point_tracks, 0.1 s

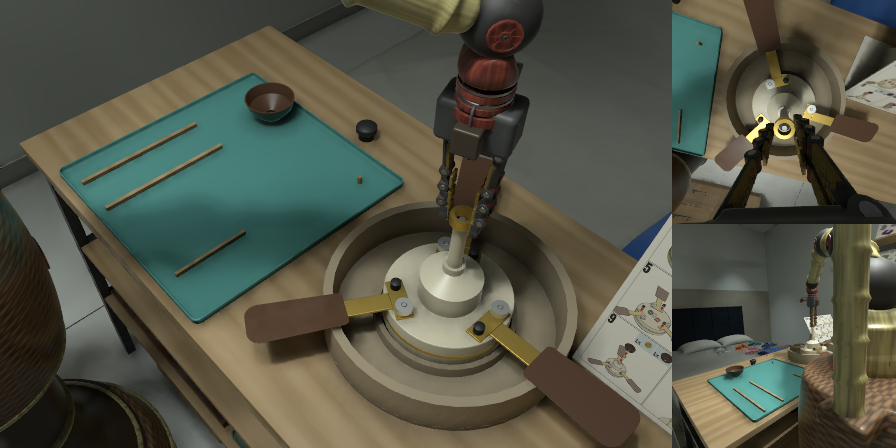R 163 -18 858, 2 67 74, 88 35 -33, 31. Base. Camera 868, -1 -67 -74
0: (475.5, 137.0, 0.769)
1: (443.9, 202.0, 0.866)
2: (481.3, 215.6, 0.849)
base: (0.000, 0.000, 0.000)

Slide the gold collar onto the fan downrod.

0: (475.0, 140.9, 0.772)
1: (454.7, 209.4, 0.864)
2: (469.4, 214.7, 0.858)
